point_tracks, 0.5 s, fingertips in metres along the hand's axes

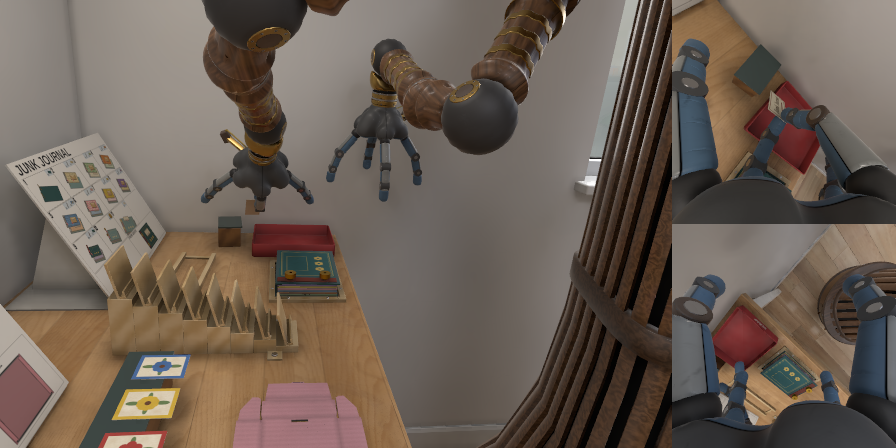R 96 -115 1152, -8 90 43, 11 44 -89, 195, tips 0 -109 179, 109 0 178, 0 110 178, -110 0 178. L -189 -60 1131, -19 47 86, -10 -88 46, 0, tips 0 8 177, 125 0 173, 0 -9 178, -125 0 172. Base. Camera 434, 6 -95 -30
0: (379.5, 129.1, 1.100)
1: (366.2, 162.7, 1.248)
2: (382.4, 193.2, 1.056)
3 thumb: (0.000, -0.109, 0.179)
4 index: (0.109, 0.000, 0.178)
5 middle: (0.000, 0.110, 0.178)
6 ring: (-0.110, 0.000, 0.178)
10: (260.1, 170.5, 1.028)
11: (257.7, 195.0, 1.136)
12: (257.9, 202.0, 1.126)
13 thumb: (0.000, 0.008, 0.177)
14 index: (0.125, 0.000, 0.173)
15 middle: (0.000, -0.009, 0.178)
16 ring: (-0.125, 0.000, 0.172)
base: (0.000, 0.000, 0.000)

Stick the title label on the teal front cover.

0: (379.0, 129.3, 1.100)
1: (365.7, 162.8, 1.248)
2: (381.9, 193.4, 1.056)
4 index: (0.109, 0.000, 0.179)
5 middle: (0.000, 0.109, 0.178)
6 ring: (-0.109, 0.000, 0.178)
10: (287.9, 185.7, 0.939)
11: (284.7, 213.0, 1.046)
12: (284.9, 220.5, 1.036)
13 thumb: (0.000, 0.002, 0.173)
14 index: (0.117, 0.000, 0.176)
15 middle: (0.000, -0.001, 0.173)
16 ring: (-0.116, 0.000, 0.176)
